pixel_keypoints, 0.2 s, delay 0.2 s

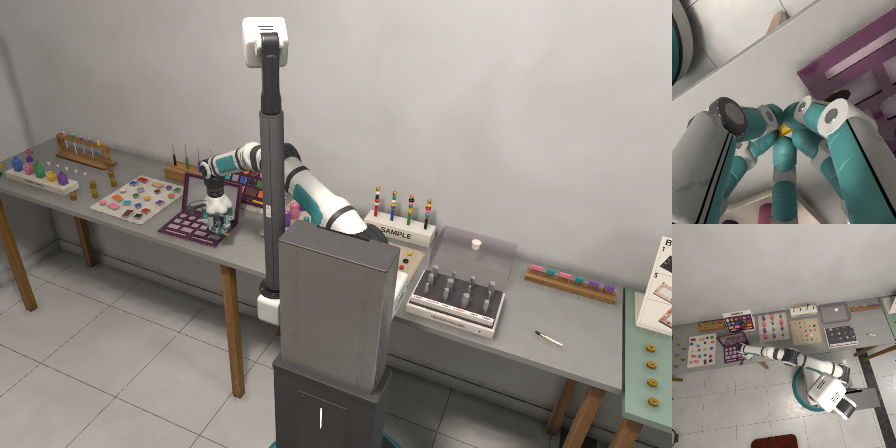R -426 19 2001, -4 84 54, 35 -50 79, 12, tips 0 -14 147, 13 -5 147, 8 12 147, -8 12 147, -13 -5 147. Base. Camera 1219, 4 -84 -55

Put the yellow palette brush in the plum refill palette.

R380464500382508503384504498t500500500i498514496m498485492r502484492l501513497 B500570496
